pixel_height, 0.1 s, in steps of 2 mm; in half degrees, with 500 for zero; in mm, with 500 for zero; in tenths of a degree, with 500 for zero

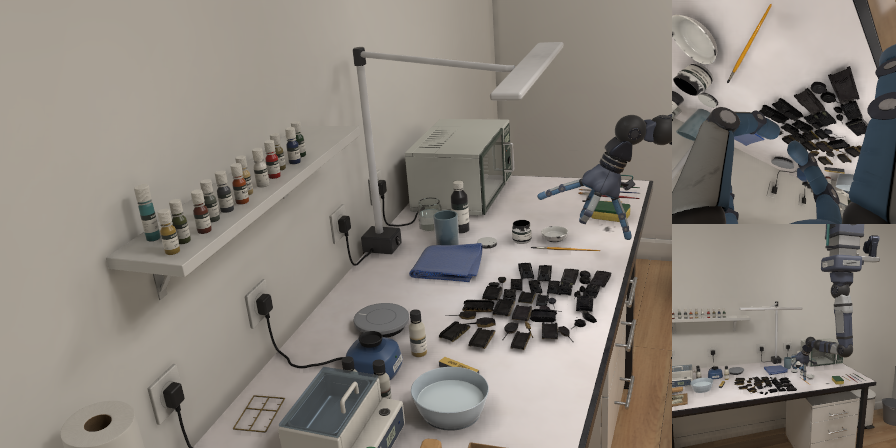R 509 851 1818, -45 89 2, -31 -13 -94, 18, tips 0 -18 132, 115 0 129, 0 17 132, -115 0 129. Base. Camera 1731, -5 40 92, 99 13 0

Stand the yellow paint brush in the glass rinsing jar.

R581220440500500500501t500500500i499500500m500500500r501500500 B538499500
